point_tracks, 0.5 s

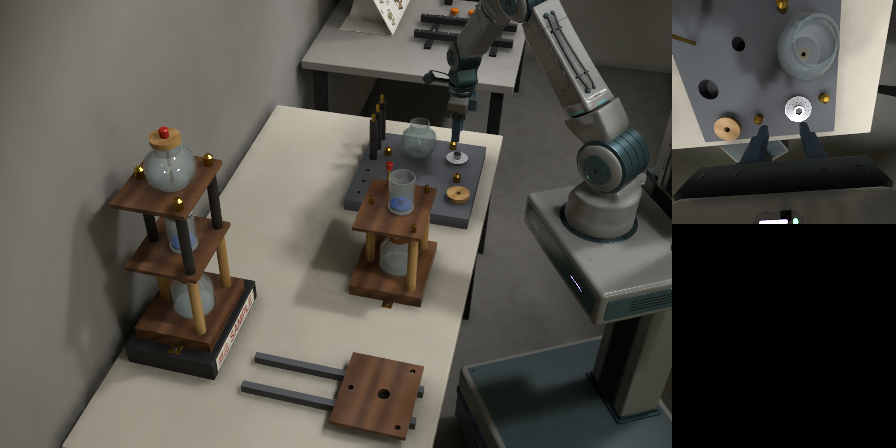R 319 -242 2165, 2 76 65, 28 -62 73, 44. Base. Camera 1325, -2 -77 -64
0: (460.0, 91.1, 2.088)
1: (454.2, 137.4, 2.142)
2: (458.4, 124.2, 2.189)
base: (0.000, 0.000, 0.000)

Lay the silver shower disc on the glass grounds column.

0: (461.6, 105.6, 2.150)
1: (455.8, 150.1, 2.204)
2: (460.1, 137.1, 2.250)
